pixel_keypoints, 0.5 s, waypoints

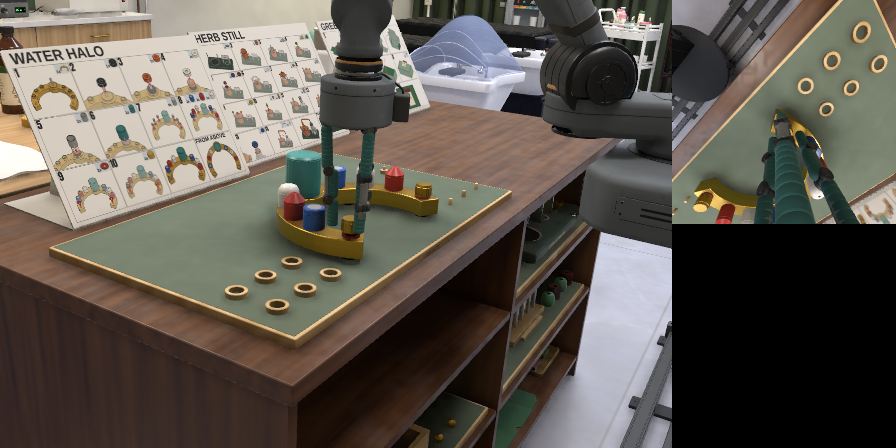R 21 -10 1026, -4 94 34, -57 26 -78, 36. Base. Camera 426, 4 -94 -35

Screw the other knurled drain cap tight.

R518366501520483494506494507 B500500500
